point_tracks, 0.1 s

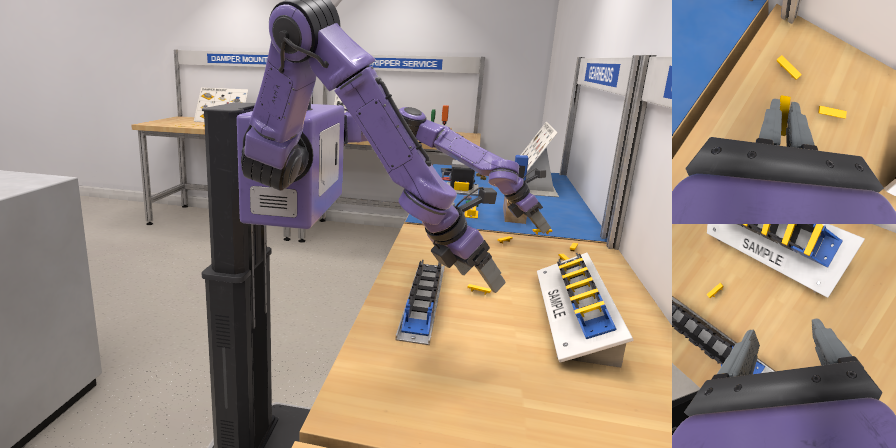R 265 92 980, 55 65 51, 45 28 -85, 75. L 611 7 1572, 64 72 27, 6 30 -95, 14. Base. Camera 537, 2 -95 -30
0: (450.2, 231.1, 0.918)
1: (462.2, 264.3, 1.020)
2: (497.4, 283.0, 0.940)
10: (519.7, 195.6, 1.540)
11: (544.5, 227.2, 1.556)
12: (539.5, 223.7, 1.588)
base: (0.000, 0.000, 0.000)

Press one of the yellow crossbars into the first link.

0: (449.9, 231.0, 0.918)
1: (462.0, 264.2, 1.020)
2: (497.2, 282.9, 0.940)
10: (506.3, 189.8, 1.502)
11: (531.1, 221.9, 1.522)
12: (528.5, 219.8, 1.541)
